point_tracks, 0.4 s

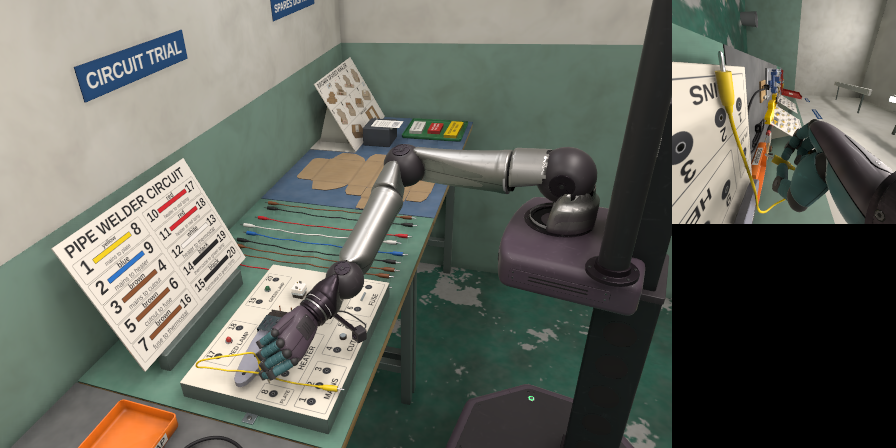R -141 269 984, -80 58 16, -1 26 -97, 0, tips 18 35 107, 19 55 109, 7 44 66, -10 42 59, -21 41 53. Base. Camera 1591, -7 -86 -50
0: (310.0, 334.7, 0.964)
1: (258.9, 367.4, 0.993)
2: (257.2, 373.1, 0.974)
3: (0.018, 0.035, 0.107)
4: (0.019, 0.055, 0.109)
5: (0.007, 0.044, 0.066)
6: (-0.010, 0.042, 0.059)
7: (-0.021, 0.041, 0.053)
base: (0.000, 0.000, 0.000)

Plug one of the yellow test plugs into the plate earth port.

0: (308.9, 351.0, 0.950)
1: (258.3, 376.1, 0.995)
2: (256.9, 384.3, 0.977)
3: (0.019, 0.043, 0.103)
4: (0.021, 0.046, 0.104)
5: (0.007, 0.044, 0.063)
6: (-0.010, 0.043, 0.057)
7: (-0.021, 0.042, 0.051)
